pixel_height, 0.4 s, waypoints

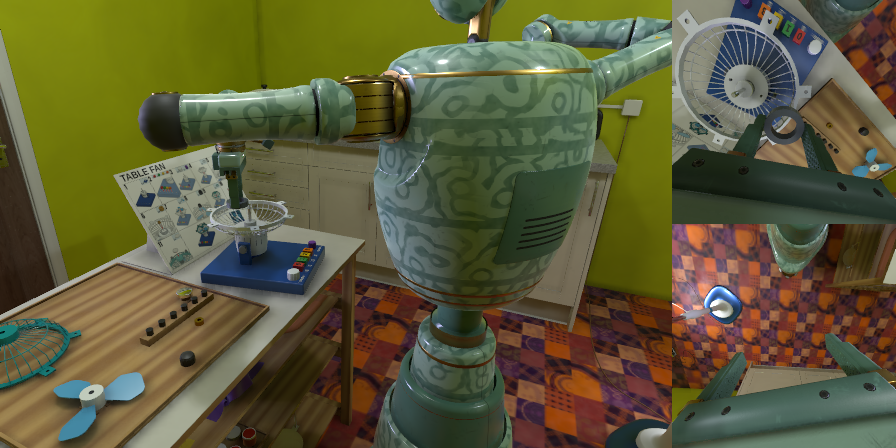R 529 171 1195, 0 100 0, -99 -1 13, 110. L -240 339 973, 1 100 0, 8 0 -100, 51. Base. Camera 573, 0 38 92, 100 0 0

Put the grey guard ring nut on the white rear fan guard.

R526116401 L246189231500474501490 B500500500
